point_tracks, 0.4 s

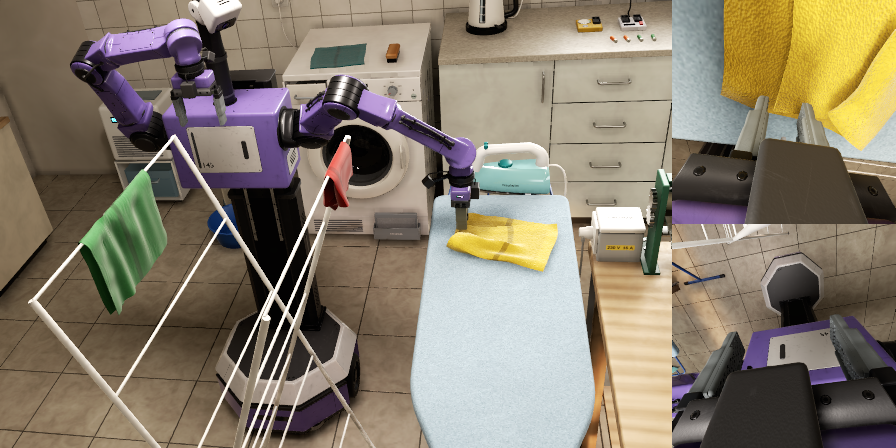R -334 -262 1791, 12 82 56, -98 -1 22, 94. L 342 -9 1933, 12 82 56, -22 57 -79, 33. Camera 2028, -12 -82 -56
0: (190.8, 73.6, 1.724)
1: (223.3, 117.9, 1.778)
2: (180.8, 119.1, 1.803)
10: (460.3, 181.7, 1.866)
11: (460.6, 225.2, 1.912)
12: (462.1, 214.1, 1.954)

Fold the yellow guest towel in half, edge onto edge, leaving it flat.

0: (190.9, 73.6, 1.723)
1: (223.5, 118.0, 1.778)
2: (180.9, 119.1, 1.803)
10: (460.9, 187.2, 1.875)
11: (461.2, 229.9, 1.923)
12: (462.5, 219.5, 1.961)
